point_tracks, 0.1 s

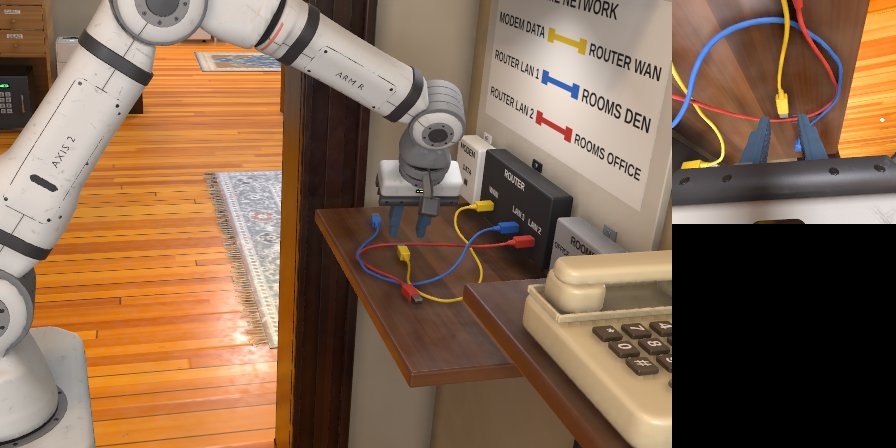R 105 6 1205, -10 65 76, -99 0 -13, 30. Camera 1370, 5 -92 -38
0: (420.6, 170.5, 1.115)
1: (422.7, 226.8, 1.209)
2: (389.6, 226.9, 1.202)

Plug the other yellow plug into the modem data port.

0: (420.6, 181.5, 1.122)
1: (422.6, 236.2, 1.217)
2: (389.8, 236.3, 1.211)
